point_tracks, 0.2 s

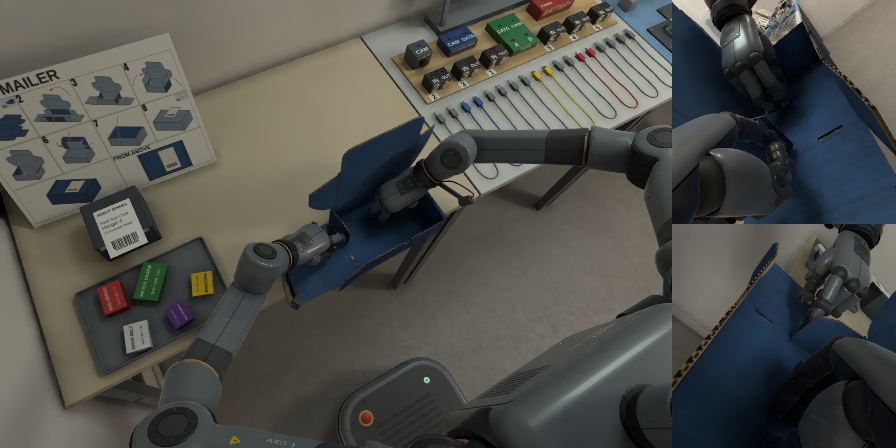R 125 -23 1040, -12 34 93, -91 33 -24, 16, tips 16 32 122, 25 63 124, 6 65 124, -13 41 63. L -38 66 992, 7 26 96, -71 69 -14, 0, tips 35 -77 94, 29 -109 121, 6 -40 65, -13 -38 59. Base. Camera 1791, 7 -42 -90
0: (402.4, 192.0, 0.928)
1: (395.5, 210.5, 1.044)
2: (382.0, 215.4, 1.036)
3: (0.016, 0.032, 0.122)
4: (0.025, 0.063, 0.124)
5: (0.006, 0.065, 0.124)
6: (-0.013, 0.041, 0.063)
10: (311.6, 240.6, 0.876)
11: (314.7, 255.9, 0.990)
12: (321.1, 249.6, 0.993)
13: (0.035, -0.077, 0.094)
14: (0.029, -0.109, 0.121)
15: (0.006, -0.040, 0.065)
16: (-0.013, -0.038, 0.059)
base: (0.000, 0.000, 0.000)

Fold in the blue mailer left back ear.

0: (402.5, 193.2, 0.937)
1: (397.2, 211.0, 1.053)
2: (381.7, 216.7, 1.044)
3: (0.017, 0.028, 0.123)
4: (0.025, 0.065, 0.125)
5: (0.006, 0.066, 0.124)
6: (-0.013, 0.040, 0.064)
10: (323.1, 233.7, 0.890)
11: (323.3, 244.9, 1.007)
12: (329.7, 238.9, 1.009)
14: (0.029, -0.110, 0.120)
